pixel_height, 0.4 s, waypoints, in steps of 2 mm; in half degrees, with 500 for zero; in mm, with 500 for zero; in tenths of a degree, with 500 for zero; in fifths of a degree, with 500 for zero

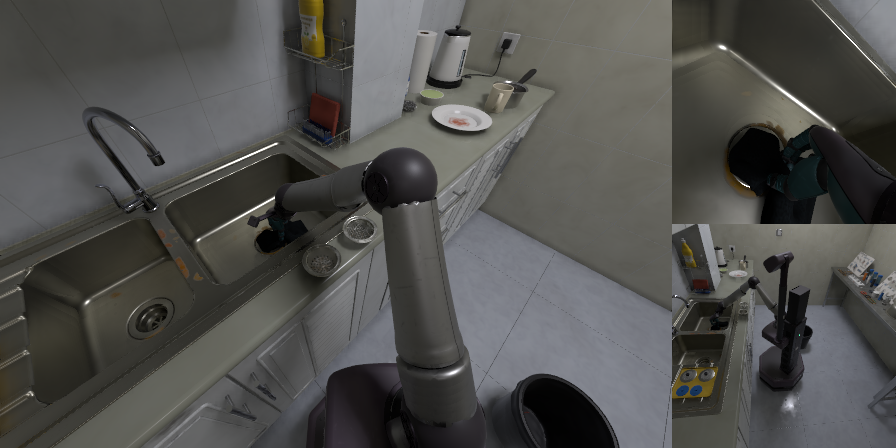R -185 645 536, 6 100 -7, -62 9 78, 3, tips 23 31 126, 21 51 121, 6 47 116, -10 40 66, -22 39 60. Base. Head 2 48. Camera 1335, 0 74 67, 100 0 0

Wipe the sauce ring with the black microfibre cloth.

R267221345500501500497t497516496i499491495m499497498r499500500l501500500 B501500499
